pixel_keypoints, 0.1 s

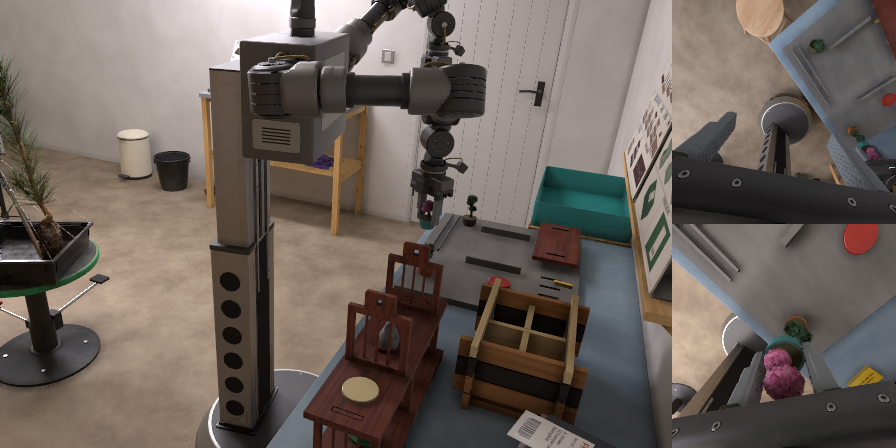R 243 -17 1457, -4 91 40, 57 35 -74, 43. L 295 -389 1683, -4 92 40, 28 39 -88, 110. Base. Camera 732, 4 -91 -40

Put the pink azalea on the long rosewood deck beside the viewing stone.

R594422473584482473596493474 L600248500605315500586303500 B500500500
